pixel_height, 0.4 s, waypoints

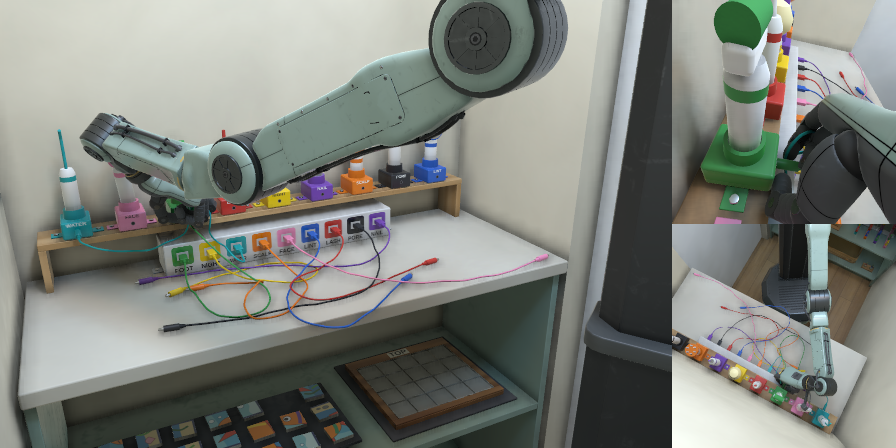R -325 426 1168, -12 92 36, 98 5 20, 8, tips 22 37 129, 23 76 131, 8 53 90, -14 49 79. Base. Camera 533, -1 35 94, 100 2 0

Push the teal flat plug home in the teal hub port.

R186222112500500500501t500500500i500500500m499500503r500499501 B500500500
